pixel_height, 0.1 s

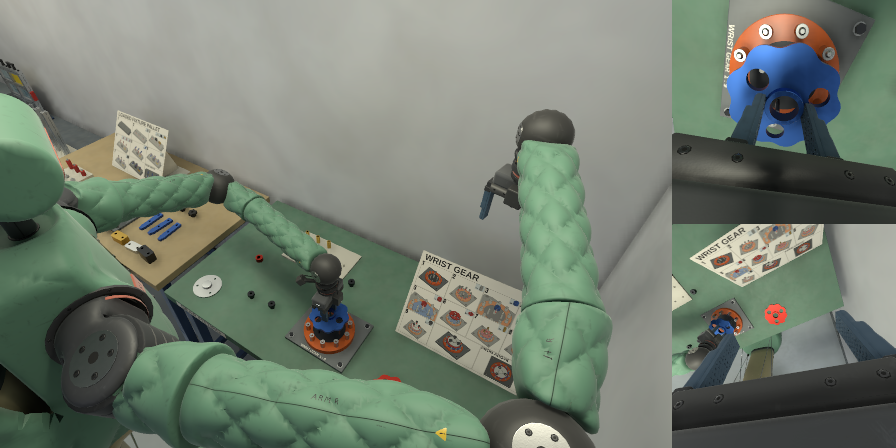R 345 549 592, 0 100 0, 69 0 -73, 110. L -51 1036 733, 0 100 1, 50 -1 86, 41. Base. Camera 1159, -2 67 74, 100 3 0

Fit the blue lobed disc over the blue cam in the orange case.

R510225609 L328312116500500500490 B500500500
